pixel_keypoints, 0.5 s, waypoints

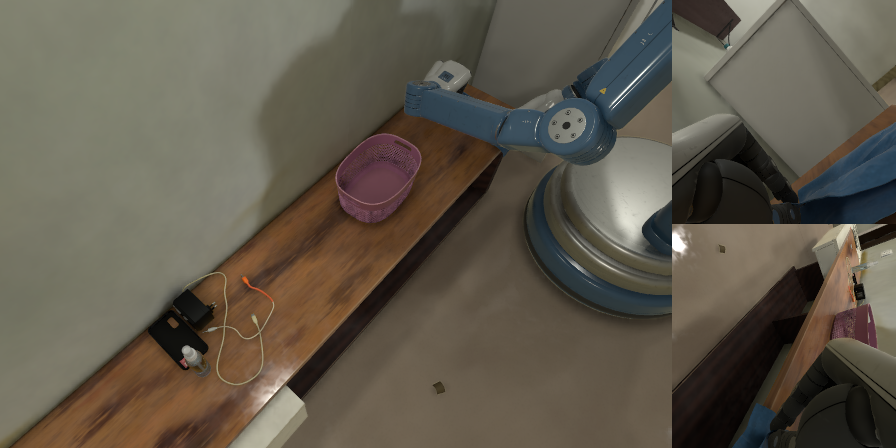R 517 -249 1356, -27 7 96, -73 64 -25, 0, tips 18 53 177, 24 71 178, 9 64 89, -15 62 79, -31 59 72. L 374 -400 1445, 26 10 96, -57 82 7, 0, tips 20 -56 177, 25 -74 179, 9 -64 89, -14 -61 80, -31 -60 72. Camera 1038, -1 -55 -84

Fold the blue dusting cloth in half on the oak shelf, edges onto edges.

R701358500675371500671377500t504514496i502487496m500500499r500500500l500500500 L616288501614315501618307501t504473490i503528488m500500500r500500500l501500500
